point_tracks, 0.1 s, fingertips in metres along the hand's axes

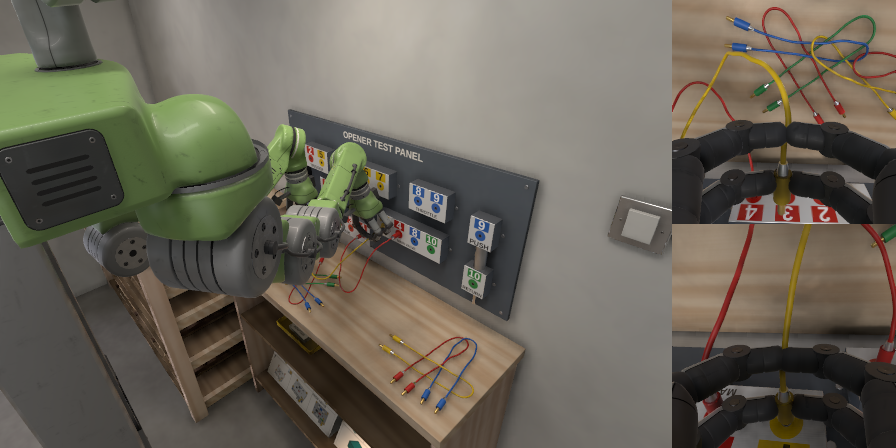R 113 35 1157, 33 77 54, -62 -25 74, 0, tips 19 -5 129, 18 4 129, -18 12 130, -18 -11 129. L -79 0 1153, 15 81 57, -66 -35 66, 0, tips 19 8 130, 18 -5 131, -18 -12 130, -18 11 129. Base. Camera 805, -6 -86 -51
0: (362.3, 201.5, 1.092)
1: (377.3, 236.1, 1.150)
2: (372.4, 234.2, 1.165)
3 thumb: (0.019, -0.005, 0.129)
4 index: (0.018, 0.004, 0.129)
5 middle: (-0.018, 0.012, 0.130)
6 ring: (-0.018, -0.011, 0.129)
10: (298.6, 186.9, 1.085)
11: (305.0, 221.9, 1.160)
12: (309.3, 224.3, 1.147)
13 thumb: (0.019, 0.008, 0.130)
14 index: (0.018, -0.005, 0.131)
15 middle: (-0.018, -0.012, 0.130)
16 ring: (-0.018, 0.011, 0.129)
base: (0.000, 0.000, 0.000)

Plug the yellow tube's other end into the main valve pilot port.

0: (363.3, 200.5, 1.094)
1: (378.2, 235.1, 1.152)
2: (373.4, 233.2, 1.166)
3 thumb: (0.019, 0.016, 0.109)
4 index: (0.018, -0.028, 0.097)
5 middle: (-0.018, -0.021, 0.101)
6 ring: (-0.018, 0.020, 0.101)
10: (298.7, 186.9, 1.085)
11: (305.0, 221.8, 1.161)
12: (309.5, 224.3, 1.147)
13 thumb: (0.019, -0.002, 0.124)
14 index: (0.018, 0.011, 0.120)
15 middle: (-0.018, 0.002, 0.122)
16 ring: (-0.018, -0.003, 0.122)
